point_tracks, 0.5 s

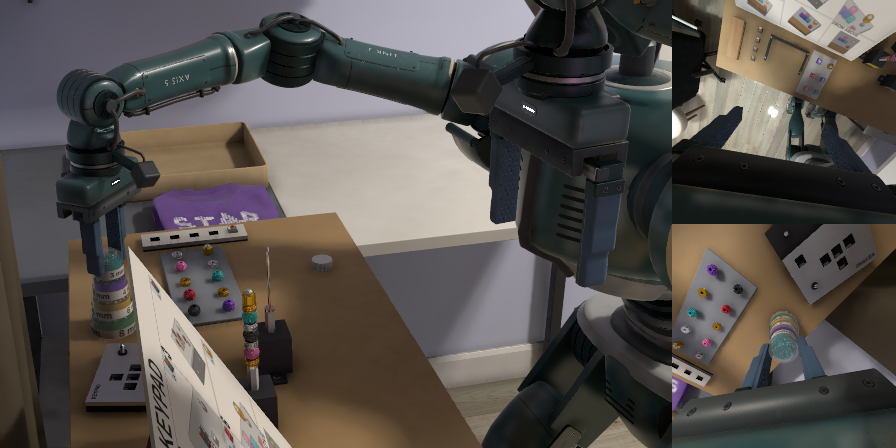R -290 42 1232, -1 91 41, -38 38 -84, 36. L 162 10 759, 0 91 42, -39 -38 84, 110. Base. Camera 654, 0 -91 -42
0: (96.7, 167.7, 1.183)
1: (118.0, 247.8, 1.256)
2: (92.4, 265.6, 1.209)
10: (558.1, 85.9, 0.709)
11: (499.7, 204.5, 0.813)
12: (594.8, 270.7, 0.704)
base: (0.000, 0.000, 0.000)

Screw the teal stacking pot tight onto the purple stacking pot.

0: (96.9, 172.9, 1.184)
1: (124.9, 261.0, 1.235)
2: (87.6, 262.1, 1.232)
10: (556.6, 85.9, 0.709)
11: (498.5, 204.6, 0.813)
12: (593.4, 270.7, 0.704)
